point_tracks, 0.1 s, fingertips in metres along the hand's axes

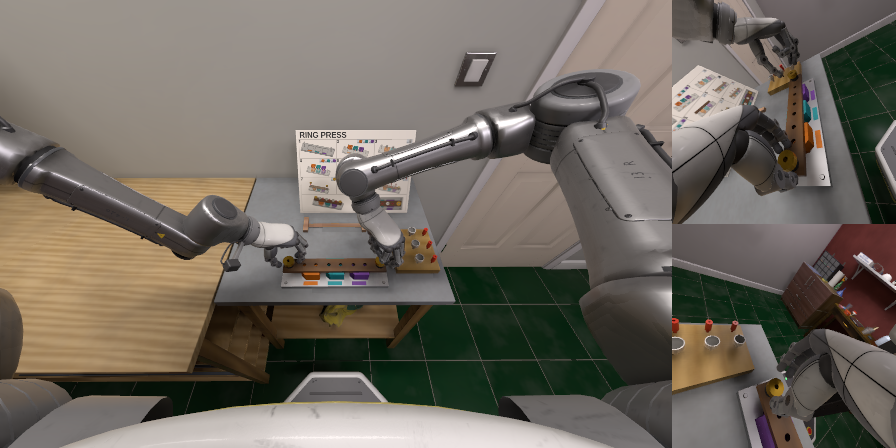R 122 76 591, 0 64 77, 66 58 -48, 38, tips 14 23 134, 26 78 135, 6 77 135, -11 43 71. L -129 99 607, 0 64 77, -91 33 -27, 38, tips 14 -24 135, 26 -78 136, 7 -78 135, -11 -43 72. Base. Head 0 50. Camera 607, 0 -64 -77
0: (389.8, 222.7, 0.499)
1: (373.1, 245.0, 0.605)
2: (389.7, 259.1, 0.577)
3 thumb: (0.014, 0.023, 0.134)
4 index: (0.026, 0.078, 0.135)
5 middle: (0.006, 0.077, 0.135)
6 ring: (-0.011, 0.043, 0.071)
10: (278.7, 232.5, 0.515)
11: (277.0, 263.4, 0.600)
12: (297.4, 255.5, 0.615)
13 thumb: (0.014, -0.024, 0.135)
14 index: (0.026, -0.078, 0.136)
15 middle: (0.007, -0.078, 0.135)
16 ring: (-0.011, -0.043, 0.072)
base: (0.000, 0.000, 0.000)
head: (-0.001, 0.869)

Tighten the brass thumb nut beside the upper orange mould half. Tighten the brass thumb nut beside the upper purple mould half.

0: (389.5, 225.1, 0.500)
1: (371.7, 248.0, 0.604)
2: (390.4, 260.1, 0.581)
4 index: (0.026, 0.079, 0.135)
10: (278.6, 232.5, 0.515)
11: (276.9, 263.4, 0.600)
12: (297.4, 255.5, 0.615)
13 thumb: (0.014, -0.023, 0.134)
15 middle: (0.007, -0.077, 0.135)
